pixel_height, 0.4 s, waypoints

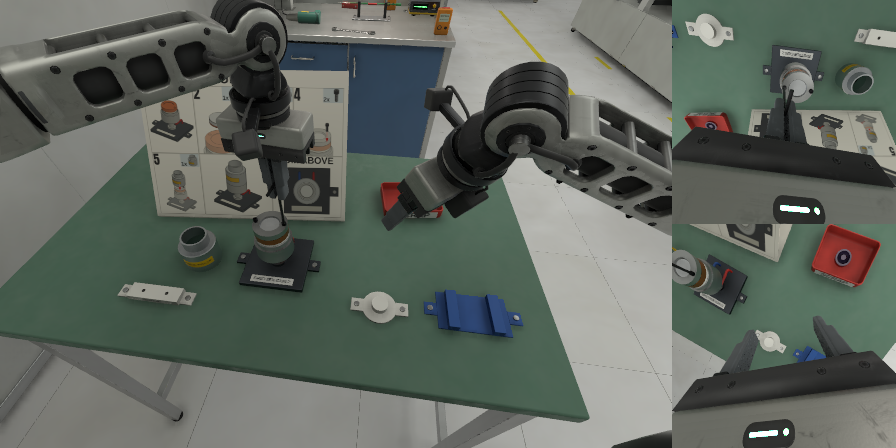R 113 317 325, -23 91 36, 83 -1 55, 78. L -88 305 356, 0 100 1, -97 0 25, 3. Base. Head -12 47. Camera 498, 0 73 68, 100 0 0

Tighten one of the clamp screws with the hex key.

R412208181 L277186198500522500497 B500500500
